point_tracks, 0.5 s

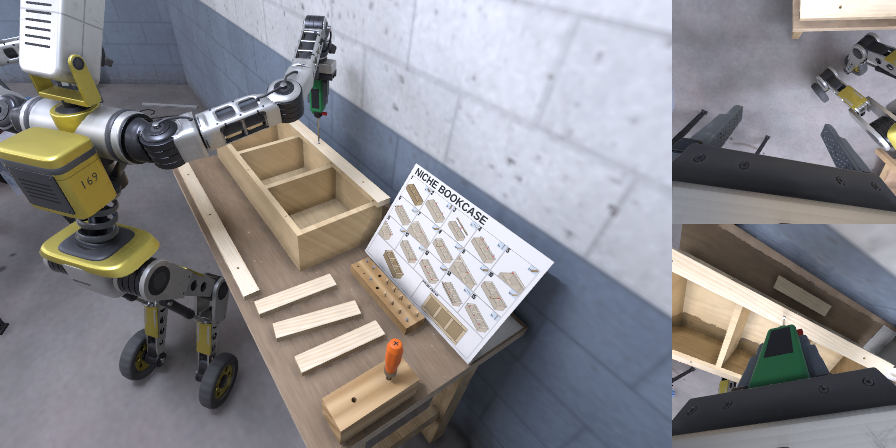R -58 -398 1192, 0 74 67, 95 21 -23, 42. L -800 -392 1245, 0 75 67, 29 64 -71, 110. Base. Camera 810, 1 -75 -66
0: (315.6, 59.3, 1.111)
1: (307.6, 97.0, 1.199)
2: (325.9, 99.6, 1.185)
10: (79.0, 68.7, 1.165)
11: (91.9, 113.8, 1.199)
12: (98.6, 97.7, 1.292)
base: (0.000, 0.000, 0.000)

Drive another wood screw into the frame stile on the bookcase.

0: (316.3, 65.4, 1.124)
1: (309.6, 102.5, 1.210)
2: (324.8, 104.8, 1.198)
10: (79.5, 68.7, 1.166)
11: (92.2, 113.8, 1.200)
12: (98.9, 97.7, 1.292)
